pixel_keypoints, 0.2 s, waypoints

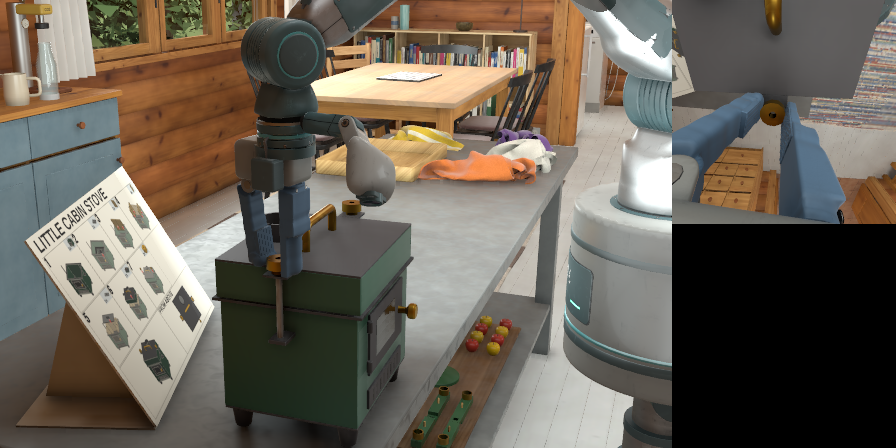R -57 47 1005, 1 95 30, 83 16 -53, 27. Base. Camera 590, 0 -96 -29

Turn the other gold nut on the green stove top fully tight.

R445412496444555492450563499 B500500500
